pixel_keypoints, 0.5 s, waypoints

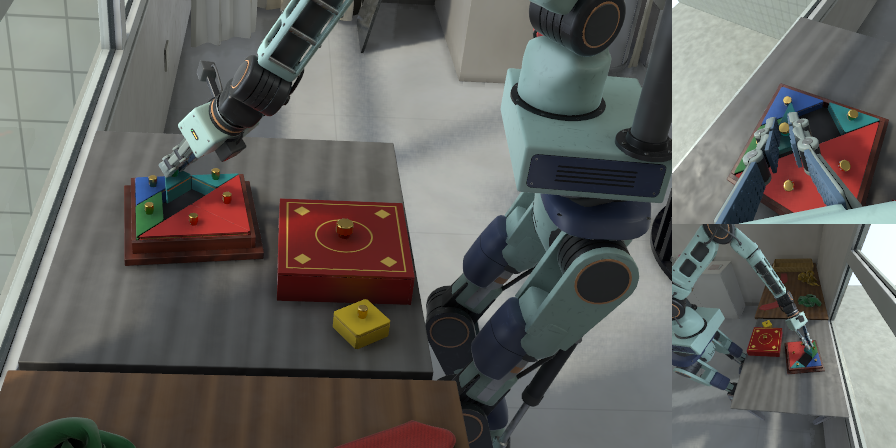R -257 -98 1577, -55 34 77, 66 -38 64, 13. Camera 943, 7 -83 -56

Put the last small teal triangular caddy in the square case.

R371383509334430511344424506
